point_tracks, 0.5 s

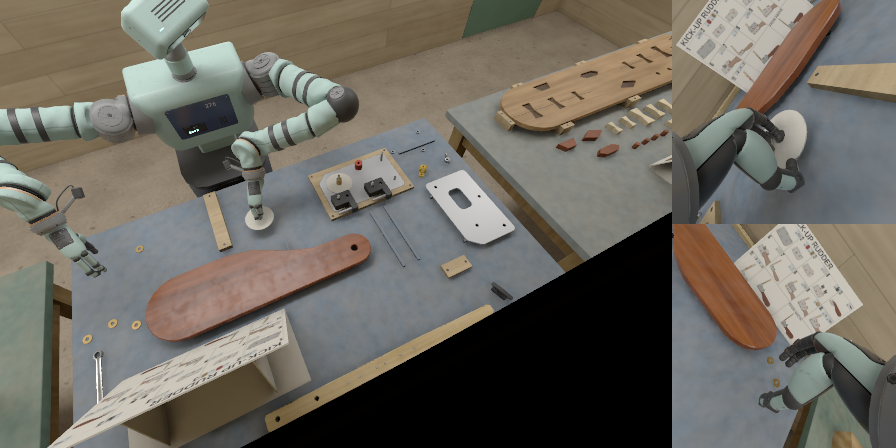R -591 90 773, 3 52 85, 59 68 -44, 51, tips 13 7 105, 18 71 106, 4 71 106. L -240 -39 981, 2 52 85, -16 -84 52, 18, tips 14 -18 91, 14 -59 92, 5 -36 56. Base. Camera 845, -3 -52 -85
0: (57.9, 235.7, 0.671)
1: (92.4, 248.9, 0.789)
2: (99.7, 270.1, 0.758)
3: (0.013, 0.007, 0.105)
4: (0.018, 0.071, 0.106)
5: (0.004, 0.071, 0.106)
10: (248.6, 186.9, 0.879)
11: (258.2, 205.8, 0.991)
12: (258.6, 215.6, 0.972)
13: (0.014, -0.018, 0.091)
14: (0.014, -0.059, 0.092)
15: (0.005, -0.036, 0.056)
base: (0.000, 0.000, 0.000)

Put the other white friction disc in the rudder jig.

0: (57.9, 235.6, 0.671)
1: (92.4, 248.9, 0.789)
2: (99.7, 270.1, 0.758)
4: (0.018, 0.072, 0.106)
5: (0.004, 0.072, 0.106)
10: (267.6, 173.2, 0.821)
11: (274.6, 197.3, 0.929)
12: (277.2, 202.8, 0.918)
13: (0.015, -0.027, 0.088)
14: (0.016, -0.049, 0.088)
15: (0.005, -0.037, 0.053)
